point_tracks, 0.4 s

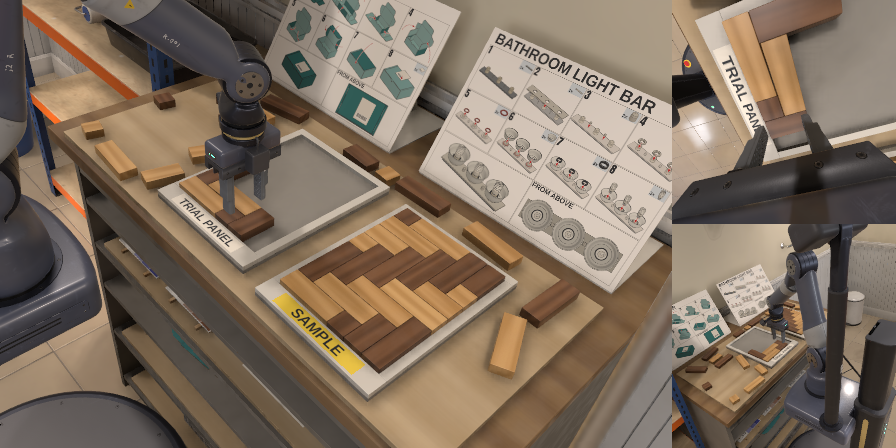R -148 -42 1053, -8 76 65, 73 -40 55, 50. Base. Camera 741, 8 -76 -65
0: (242.3, 134.2, 0.975)
1: (225.5, 205.4, 1.034)
2: (260.8, 189.0, 1.072)
base: (0.000, 0.000, 0.000)

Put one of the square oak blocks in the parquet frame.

0: (196.3, 108.4, 1.017)
1: (184.3, 176.9, 1.078)
2: (216.8, 164.8, 1.111)
